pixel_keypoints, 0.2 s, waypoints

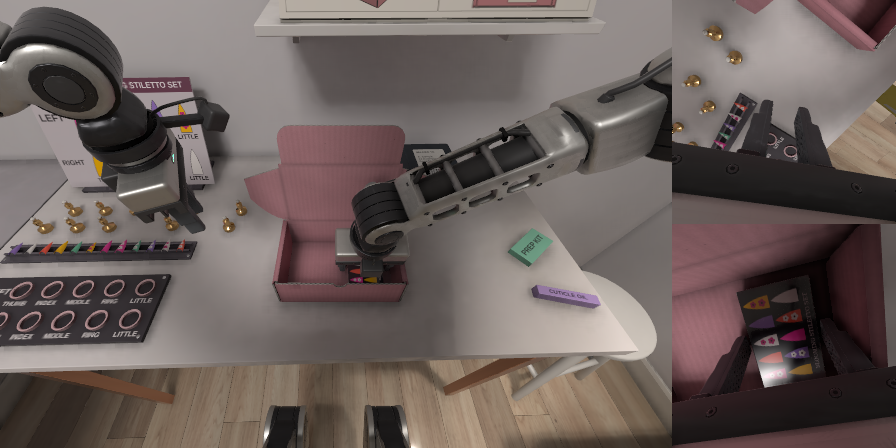R 55 78 501, 0 43 90, 100 0 0, 73. L -208 -12 379, 0 53 85, 35 79 -50, 24. Base. Head 0 50. Camera 454, 0 -64 -77

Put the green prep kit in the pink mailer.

R535523496501558497553558497 L307393500 B500500500 E500500
